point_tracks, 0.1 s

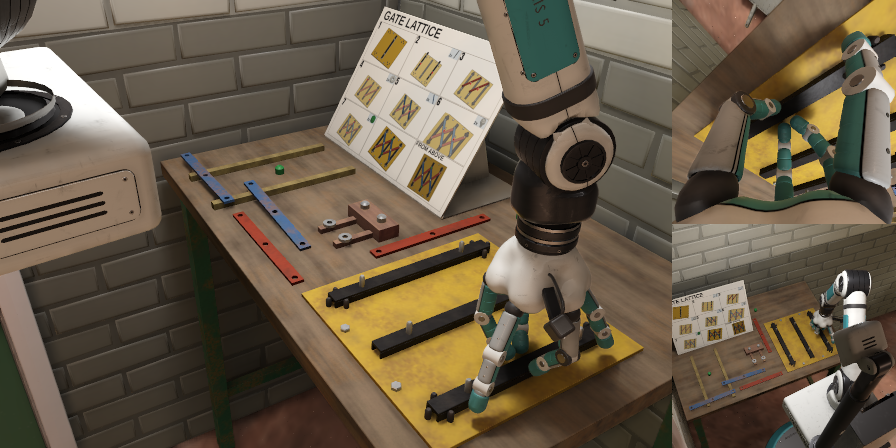R 210 145 691, 1 86 51, -50 -43 75, 19, tips 0 -20 145, 92 -30 144, 9 14 146, -9 13 145, -95 -31 143. Base. Camera 512, 0 -86 -52
0: (539.5, 263.3, 0.630)
1: (535.6, 362.7, 0.676)
2: (510.4, 342.1, 0.705)
3: (0.000, -0.020, 0.145)
4: (0.092, -0.030, 0.144)
5: (0.009, 0.014, 0.146)
6: (-0.009, 0.013, 0.145)
7: (-0.095, -0.031, 0.143)
base: (0.000, 0.000, 0.000)

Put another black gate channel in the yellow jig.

0: (544.0, 242.2, 0.616)
1: (539.5, 345.0, 0.662)
2: (513.8, 324.8, 0.691)
3: (0.000, -0.019, 0.145)
4: (0.097, -0.032, 0.141)
5: (0.010, 0.015, 0.146)
6: (-0.010, 0.015, 0.146)
7: (-0.099, -0.032, 0.140)
